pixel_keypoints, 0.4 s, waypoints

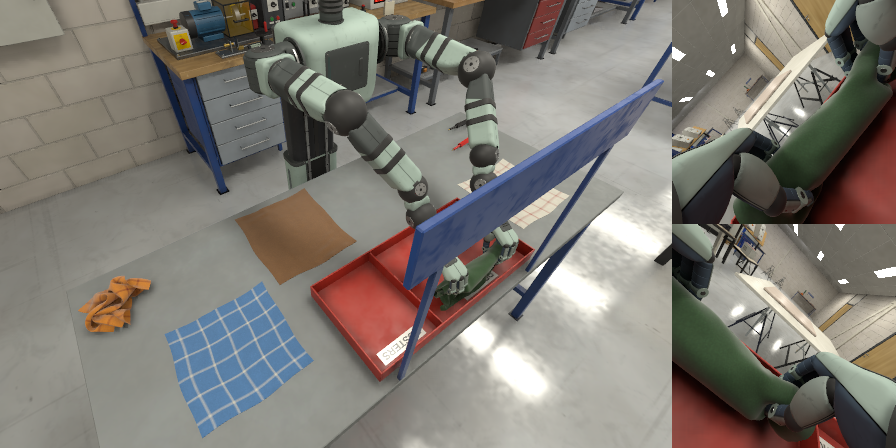R 293 154 841, 22 75 63, 46 49 -74, 10, tips 10 23 104, 17 49 106, 3 43 106, -10 38 102. L 421 93 903, 3 83 56, -46 -49 75, 22, tips 14 -9 105, 17 -48 105, 3 -40 106, -11 -40 103. Base. Camera 770, -1 -69 -72

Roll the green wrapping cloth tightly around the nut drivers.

R617542508612586508617594517t504515496i500490497m500494497r500500500 L668495506651545504658554518t500483498i500506498m501506497r500501499 B500500500
